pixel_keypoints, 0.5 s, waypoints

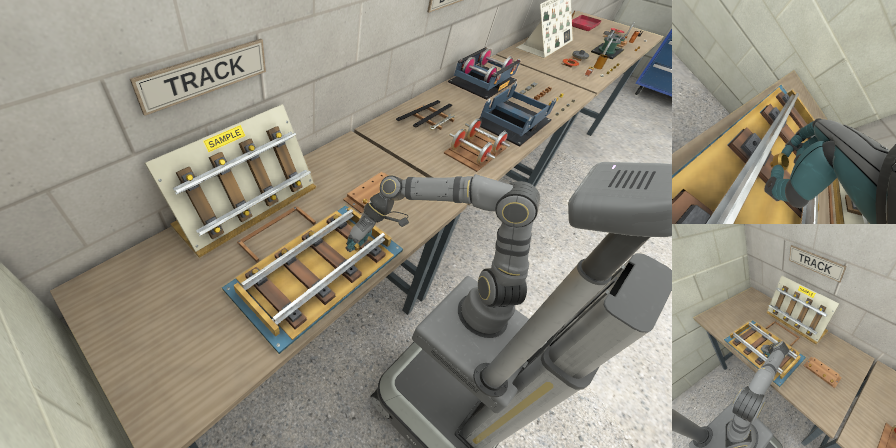R 57 71 1123, -16 62 77, -75 43 -50, 7, tips 15 25 90, 15 52 92, 6 37 55. Base. Camera 969, 4 -67 -74

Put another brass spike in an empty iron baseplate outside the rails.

R523525496516557494512563497t500502499i501496498m500500501 B499500500
